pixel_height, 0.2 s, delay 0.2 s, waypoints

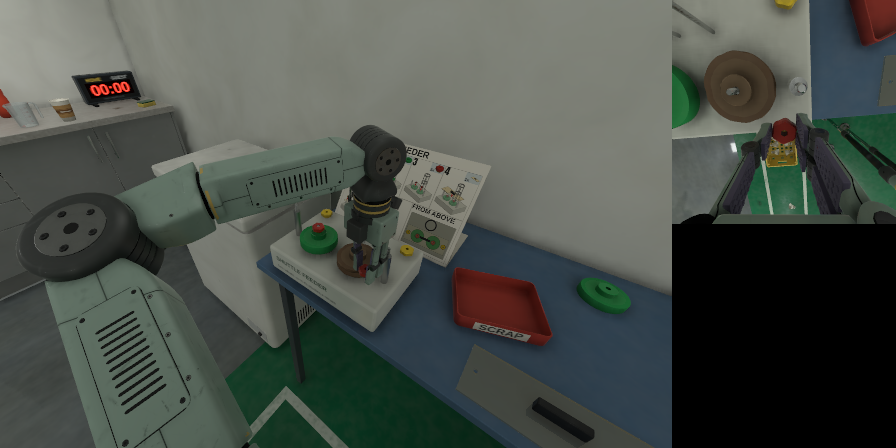R 62 401 394, 1 100 1, 71 1 -70, 30. Base. Camera 515, 0 59 80, 100 0 0

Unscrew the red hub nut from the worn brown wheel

R370282081499505500490 B500500500
